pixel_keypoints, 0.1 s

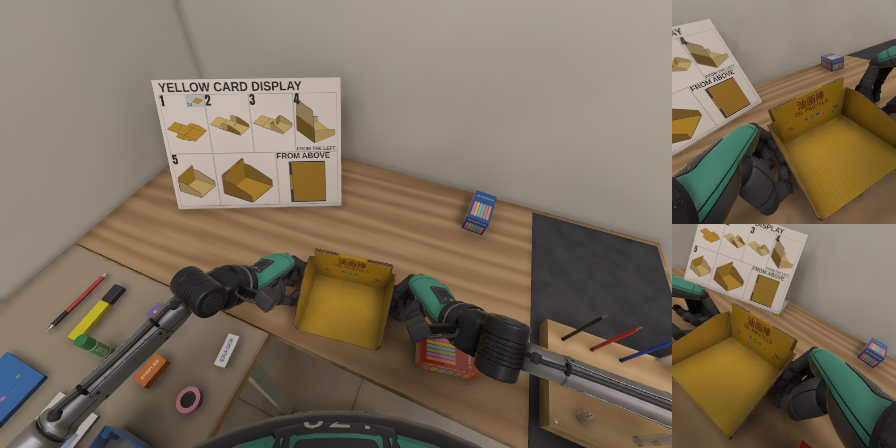R 116 162 567, -37 52 77, -1 -83 55, 5, tips 15 37 125, 21 57 126, 4 57 125, -13 58 121, -27 60 110. L -70 137 599, 38 63 68, -35 78 -52, 0, tips 17 -38 106, 19 -56 107, 6 -44 74, -10 -40 66, -21 -39 59. Base. Head 0 49. Camera 575, 0 -63 -78

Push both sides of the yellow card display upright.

R594590499557636496555613502t500500500i500501500m500500500r500500500l500500500 L437551497465606498469594498t500500500i500500500m500500500r500500500l500500500
